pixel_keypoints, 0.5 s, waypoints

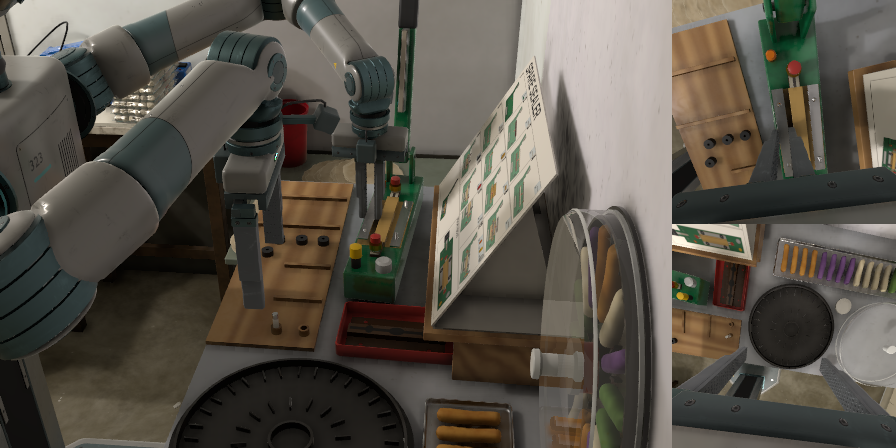R -89 50 1012, 3 85 53, -10 53 -84, 128. L 64 -25 1513, 3 84 53, 98 9 -20, 17. Base. Camera 870, -3 -85 -53

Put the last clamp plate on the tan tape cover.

L533392500547480499520476501
